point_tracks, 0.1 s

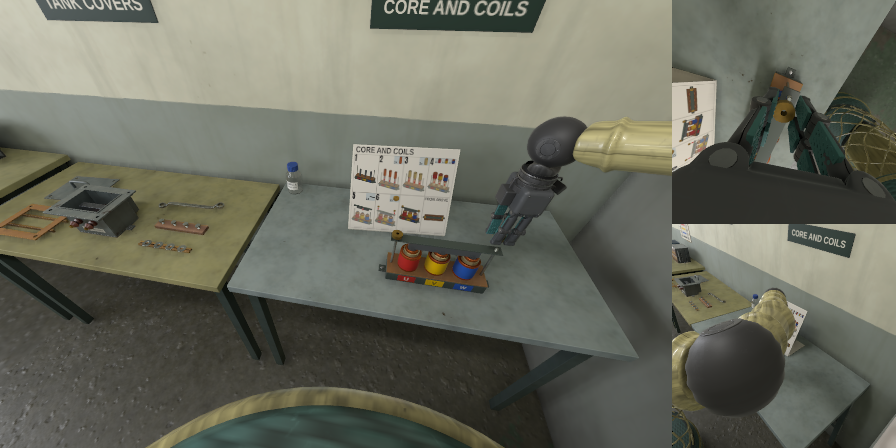R 397 22 633, 0 73 69, -10 68 -72, 24. Base. Camera 643, 0 -73 -68
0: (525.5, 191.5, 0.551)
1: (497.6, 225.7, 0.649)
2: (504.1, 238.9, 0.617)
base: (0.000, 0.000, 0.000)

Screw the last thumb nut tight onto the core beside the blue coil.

0: (527.5, 196.8, 0.553)
1: (500.7, 230.6, 0.650)
2: (505.3, 243.0, 0.620)
